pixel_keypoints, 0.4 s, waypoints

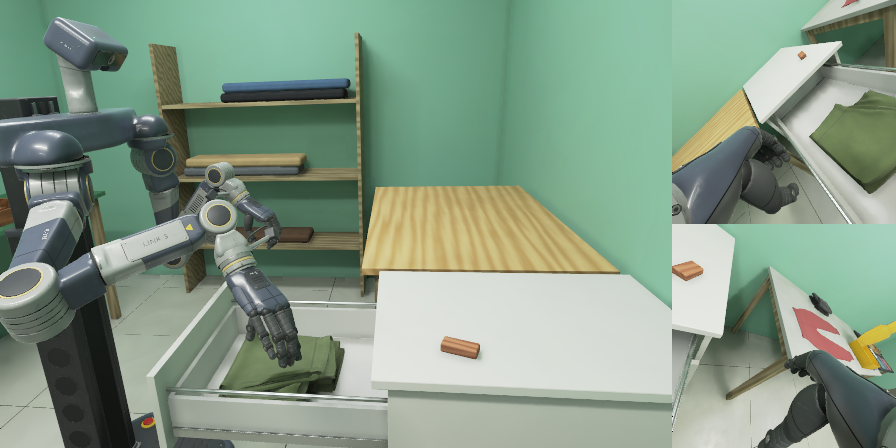R -113 211 786, 2 98 21, 75 12 -65, 96, tips 15 -13 123, 21 106 124, 4 106 125, -13 107 122, -28 101 104. L -215 58 1314, 9 95 29, -95 -1 32, 31, tips 15 -24 124, 21 -70 125, 4 -70 125, -13 -71 122, -28 -73 109. Base. Camera 747, -4 -95 -30

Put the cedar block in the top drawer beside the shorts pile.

R432581499t500500500i500500500m500500500r500500500l499503498 L420469500419528499433528501t500500500i500500500m501499500r500500500l500500500 B511488617
